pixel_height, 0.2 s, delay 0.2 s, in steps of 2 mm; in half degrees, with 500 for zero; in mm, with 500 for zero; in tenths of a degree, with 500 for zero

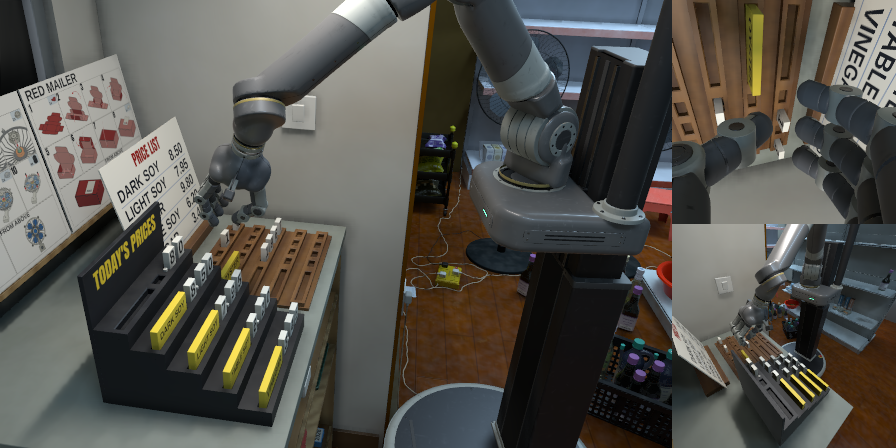R -201 510 1022, -29 90 32, -94 -33 9, 17, tips 0 -21 176, 30 18 178, 0 19 178, -30 19 178. Base. Camera 1541, 2 46 89, 100 -4 0

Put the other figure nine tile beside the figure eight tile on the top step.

R253214492493499490501t500500500i500500500m500501501r500499500 B500500500
